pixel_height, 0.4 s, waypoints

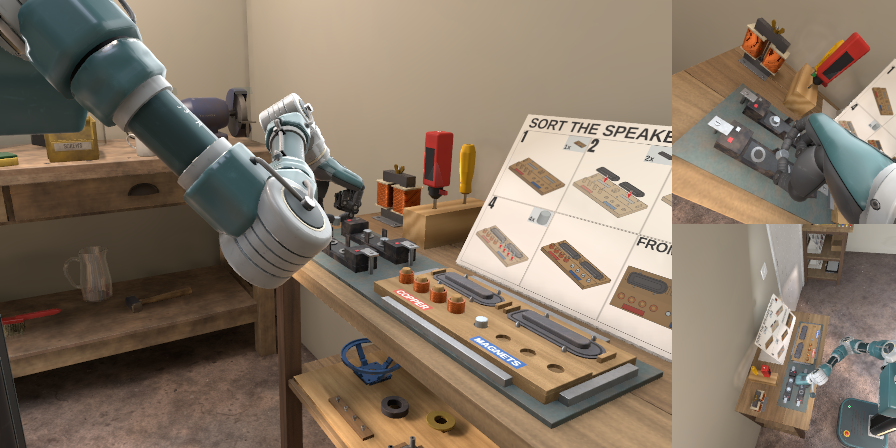R 4 269 909, -1 100 1, 88 0 48, 4, tips 17 33 106, 20 59 109, 6 45 63, -11 43 56, -22 42 51. Base. Camera 334, 0 28 96, 100 0 0

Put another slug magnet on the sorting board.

R365232074502500504496t502509496i501489494m500500500r500500500l500500500 B500500500
